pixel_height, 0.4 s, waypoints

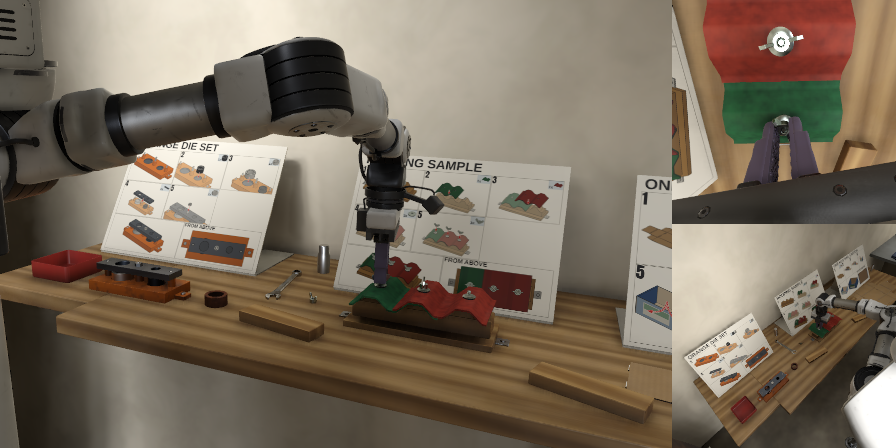R 87 310 969, -1 100 0, -18 0 -98, 12. Base. Camera 396, 1 22 97, 100 -3 0

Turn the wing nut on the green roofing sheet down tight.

R380274086500499500519 B500500500
